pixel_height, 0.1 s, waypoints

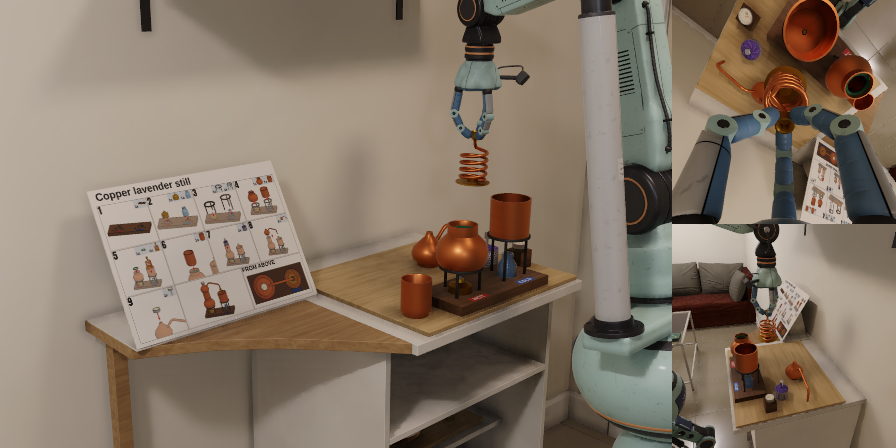R 290 313 1805, -1 100 0, -63 0 -78, 12, tips 0 -14 146, 13 8 145, -12 7 145. Base. Camera 640, 0 27 96, 100 0 0

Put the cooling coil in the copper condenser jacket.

R504132333500452500488t500509495i489493493m512493493 B500500500
